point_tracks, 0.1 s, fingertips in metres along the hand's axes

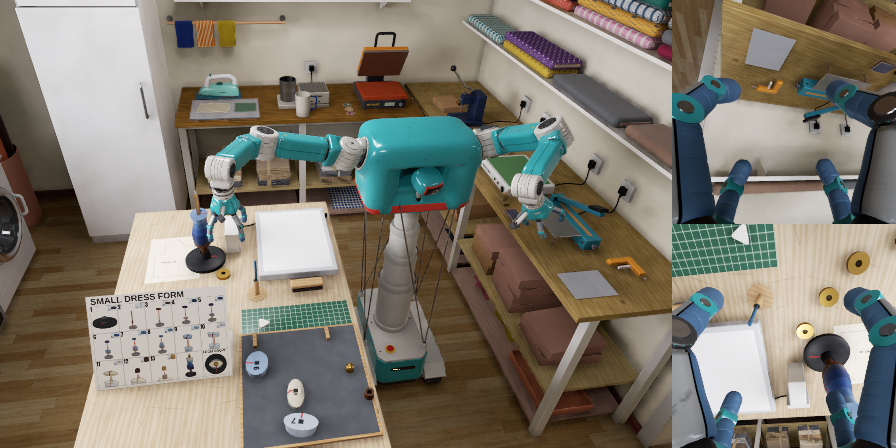R -327 14 1499, -4 78 63, -76 -43 49, 112, tips 0 -63 123, 63 0 123, 0 63 123, -63 0 123. L 640 -10 1531, 52 44 73, -85 13 52, 84, tips 0 48 123, 49 0 123, 0 -49 123, -49 0 123. Base. Camera 1257, 4 -80 -60
0: (222.9, 195.3, 1.423)
1: (241.5, 237.4, 1.466)
2: (213.1, 218.3, 1.531)
3 thumb: (0.000, -0.063, 0.123)
4 index: (0.063, 0.000, 0.123)
5 middle: (0.000, 0.063, 0.123)
6 ring: (-0.063, 0.000, 0.123)
10: (533.5, 201.4, 1.443)
11: (524.5, 221.9, 1.558)
12: (560.4, 217.5, 1.504)
13 thumb: (0.000, 0.048, 0.123)
14 index: (0.049, 0.000, 0.123)
15 middle: (0.000, -0.049, 0.123)
16 ring: (-0.049, 0.000, 0.123)
base: (0.000, 0.000, 0.000)

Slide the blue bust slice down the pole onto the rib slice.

0: (231.5, 195.6, 1.382)
1: (250.0, 239.8, 1.416)
2: (220.9, 221.4, 1.486)
3 thumb: (0.000, -0.062, 0.123)
10: (533.5, 201.3, 1.443)
11: (524.5, 221.8, 1.558)
12: (560.4, 217.5, 1.504)
14 index: (0.050, 0.000, 0.123)
15 middle: (0.000, -0.050, 0.123)
